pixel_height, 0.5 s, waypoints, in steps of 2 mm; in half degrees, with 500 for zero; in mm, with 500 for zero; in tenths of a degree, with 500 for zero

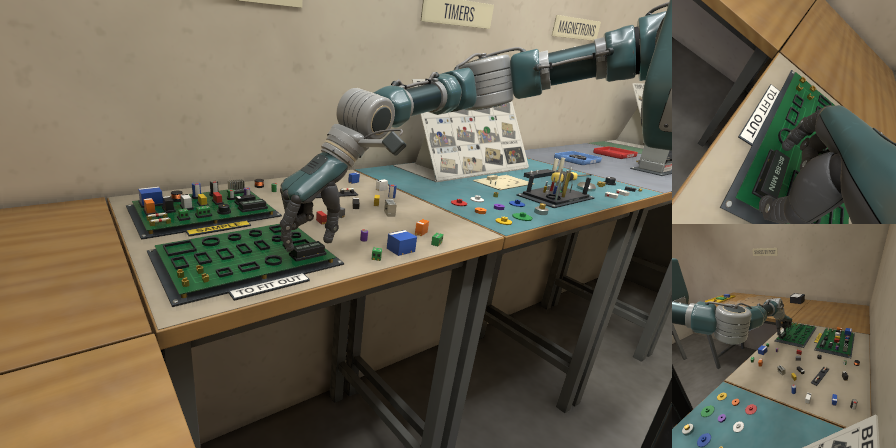R -30 285 624, -1 100 0, -85 -1 -53, 38, tips 15 10 124, 14 81 125, 6 45 63, -10 43 56, -22 42 51. Base. Camera 1178, 2 38 93, 100 -5 0

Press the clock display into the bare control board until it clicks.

R307236448500500499499t500501500i500502500m500499510r500498507l501498507 B500500500
